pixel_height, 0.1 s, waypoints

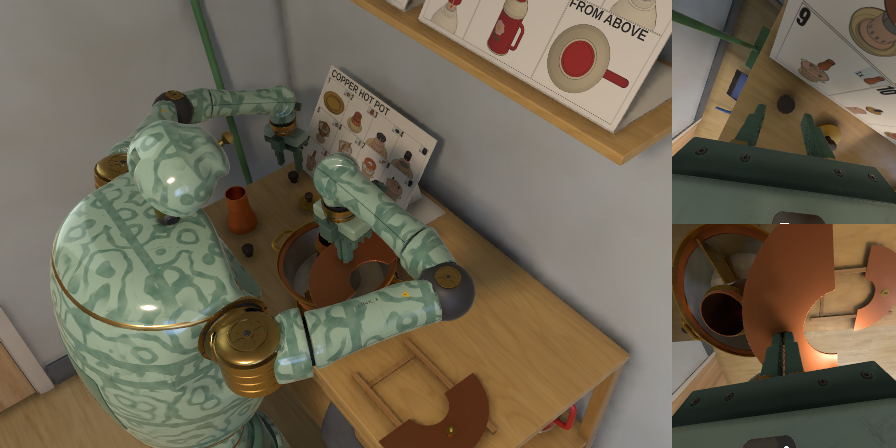R -56 1038 926, 0 100 0, 69 0 -72, 5. L -215 1244 1448, 0 100 0, 83 0 -56, 50. Base. Camera 1309, -5 72 70, 100 7 0

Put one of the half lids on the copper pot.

R322230279501497500496 L289163064500501500500 B500500500
